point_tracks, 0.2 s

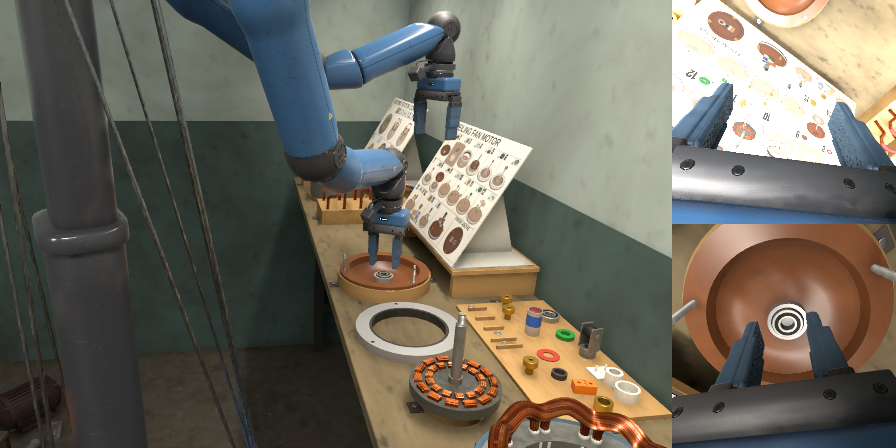R 111 84 1212, -2 95 32, -93 -13 34, 43. L 229 -215 1226, -2 95 32, -55 -28 79, 94. Base. Camera 515, 2 -95 -32
0: (386.0, 209.6, 1.173)
1: (396.8, 261.6, 1.201)
2: (370.4, 257.3, 1.222)
10: (438.1, 77.0, 1.188)
11: (417.2, 127.2, 1.271)
12: (451.5, 134.0, 1.181)
base: (0.000, 0.000, 0.000)

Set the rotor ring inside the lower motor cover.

0: (387.0, 212.3, 1.140)
1: (398.0, 265.8, 1.168)
2: (370.9, 261.2, 1.190)
10: (438.1, 77.0, 1.187)
11: (417.2, 127.2, 1.270)
12: (451.5, 134.0, 1.181)
